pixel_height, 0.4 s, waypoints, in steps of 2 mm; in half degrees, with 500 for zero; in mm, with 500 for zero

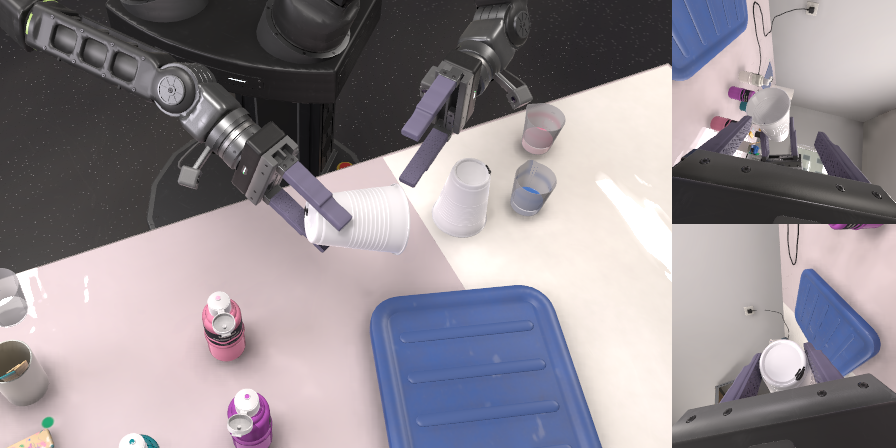R 20 751 528, 73 31 -61, -26 95 18, 61. L 126 721 631, -53 14 -84, -8 -99 -11, 98. Camera 1753, 3 81 58, 100 -4 0

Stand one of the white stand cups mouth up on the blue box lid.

R332229502510507478498 L407166510508498512500
